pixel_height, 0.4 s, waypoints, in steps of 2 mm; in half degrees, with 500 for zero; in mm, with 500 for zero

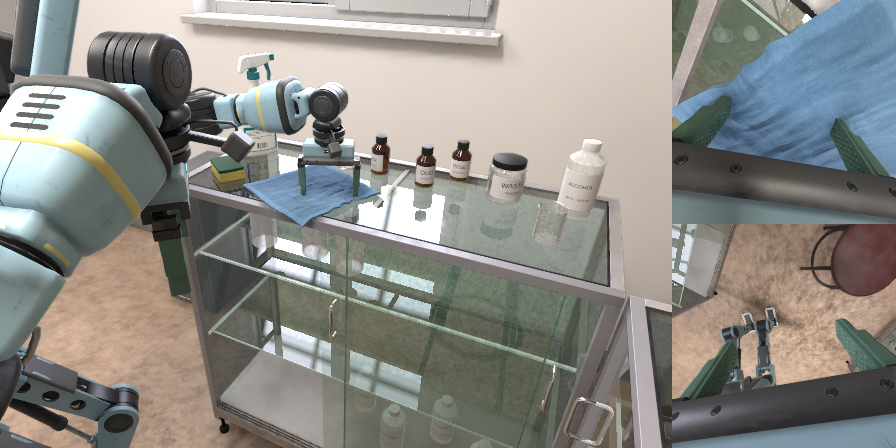R -184 305 456, 0 100 1, 28 1 -96, 110. L -15 478 975, 0 100 0, -100 0 8, 110. Camera 1453, 0 50 86, 100 0 0

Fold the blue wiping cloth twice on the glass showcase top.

R178253574499500500500 L325190487500488501501
